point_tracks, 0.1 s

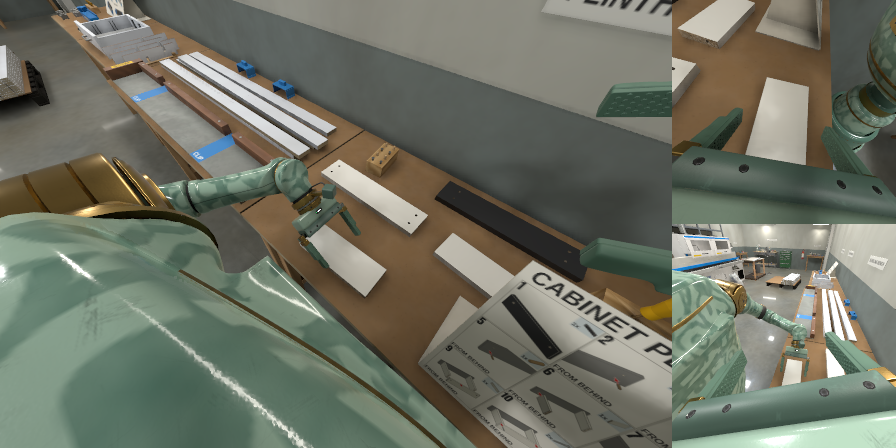R 177 -34 137, -83 -23 51, 42 -86 29, 110. L 11 55 553, 58 78 24, -66 62 -43, 110. Base. Head 41 56. Camera 548, 0 -57 -82
0: (1148.1, 207.0, 0.076)
1: (617.4, 265.1, 0.118)
2: (627.8, 94.9, 0.156)
10: (310.2, 206.6, 0.525)
11: (321.4, 263.7, 0.525)
12: (355.9, 228.9, 0.581)
base: (0.000, 0.000, 0.000)
head: (0.721, 0.969)

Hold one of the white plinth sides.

0: (1150.6, 206.4, 0.076)
1: (617.9, 265.5, 0.118)
2: (627.8, 94.8, 0.156)
10: (310.9, 213.1, 0.542)
11: (322.1, 268.2, 0.544)
12: (355.2, 233.7, 0.599)
